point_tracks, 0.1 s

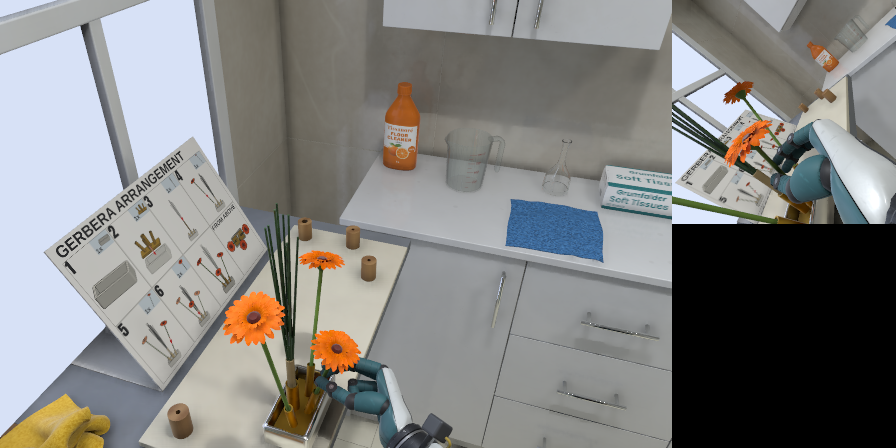R -12 224 797, -95 -20 26, 32 -58 75, 7, tips 16 35 125, 24 58 125, 6 57 125, -10 43 56, -22 41 51. Base. Camera 759, 0 -82 -57
0: (406.8, 398.4, 0.766)
1: (323.5, 382.9, 0.787)
2: (329.7, 368.2, 0.807)
3: (0.016, 0.035, 0.125)
4: (0.024, 0.058, 0.125)
5: (0.006, 0.057, 0.125)
6: (-0.010, 0.043, 0.056)
7: (-0.022, 0.041, 0.051)
base: (0.000, 0.000, 0.000)

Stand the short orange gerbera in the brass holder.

0: (406.9, 398.3, 0.766)
1: (319.7, 391.8, 0.774)
2: (333.4, 359.6, 0.819)
3: (0.015, 0.018, 0.124)
4: (0.024, 0.074, 0.125)
5: (0.006, 0.075, 0.125)
6: (-0.010, 0.042, 0.060)
7: (-0.022, 0.040, 0.054)
